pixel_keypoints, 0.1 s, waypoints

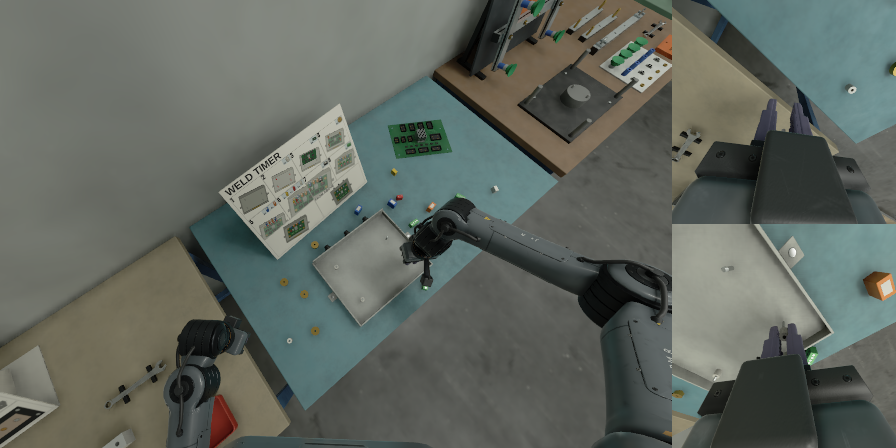R 231 109 833, 0 36 93, 99 -14 6, 12. L -258 299 719, 0 36 93, 95 30 -12, 22. Base. Camera 1715, 0 -36 -93

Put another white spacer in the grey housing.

R585536505569552505576551504 L385666500 B500500500
